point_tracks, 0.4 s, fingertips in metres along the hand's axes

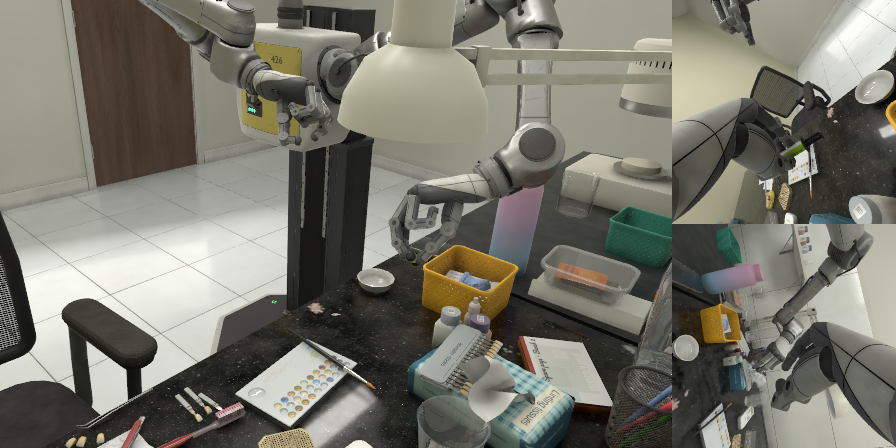R -52 -146 926, 18 91 -37, 96 -25 -14, 6, tips 17 35 122, 18 67 124, 7 47 81, -11 43 72. L 120 44 821, -39 92 -1, 90 38 -22, 10, tips 16 -37 134, 26 -63 136, 8 -63 135, -11 -47 60. Camera 534, 5 -91 -41
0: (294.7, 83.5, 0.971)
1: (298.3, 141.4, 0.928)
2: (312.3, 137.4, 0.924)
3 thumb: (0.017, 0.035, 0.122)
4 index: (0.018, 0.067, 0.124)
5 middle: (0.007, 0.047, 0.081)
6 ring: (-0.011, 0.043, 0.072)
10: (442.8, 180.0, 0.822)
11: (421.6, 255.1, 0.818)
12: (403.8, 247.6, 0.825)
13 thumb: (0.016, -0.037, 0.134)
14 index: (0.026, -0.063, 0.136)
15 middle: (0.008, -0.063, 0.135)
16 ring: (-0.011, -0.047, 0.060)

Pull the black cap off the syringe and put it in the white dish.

0: (291.0, 85.2, 0.962)
1: (300.0, 145.3, 0.927)
2: (313.6, 140.2, 0.923)
4 index: (0.018, 0.066, 0.123)
6 ring: (-0.010, 0.043, 0.071)
10: (438.4, 177.4, 0.840)
11: (405.2, 245.4, 0.832)
12: (394.8, 239.6, 0.842)
13 thumb: (0.019, -0.064, 0.123)
14 index: (0.023, -0.049, 0.130)
15 middle: (0.006, -0.049, 0.128)
16 ring: (-0.011, -0.046, 0.061)
